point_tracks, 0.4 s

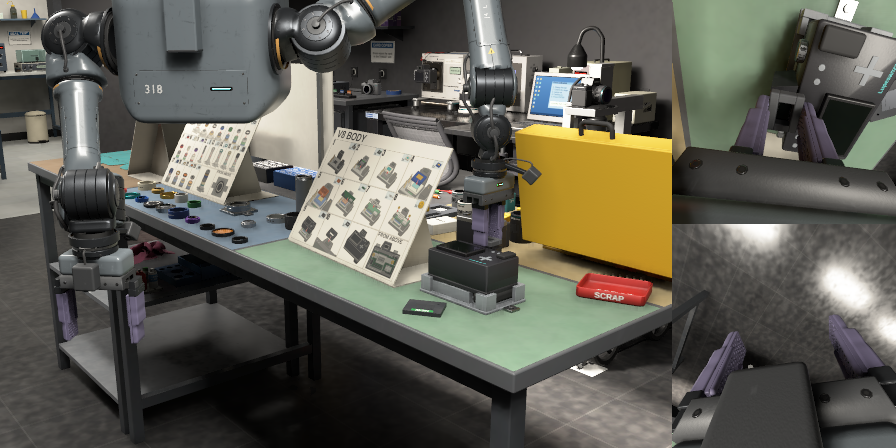R -344 159 1132, 2 97 26, -99 -2 15, 94. L 295 25 1482, 2 97 25, -77 18 -62, 33. Base. Camera 1393, -2 -97 -26
0: (94.9, 252.6, 1.101)
1: (139.3, 331.7, 1.123)
2: (66.7, 328.4, 1.140)
10: (488.5, 175.2, 1.451)
11: (477.9, 238.6, 1.466)
12: (495.5, 233.4, 1.498)
base: (0.000, 0.000, 0.000)

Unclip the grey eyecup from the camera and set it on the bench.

0: (95.0, 252.5, 1.101)
1: (139.5, 331.7, 1.123)
2: (66.8, 328.4, 1.140)
10: (488.7, 173.8, 1.451)
11: (483.4, 235.6, 1.475)
12: (490.5, 233.7, 1.487)
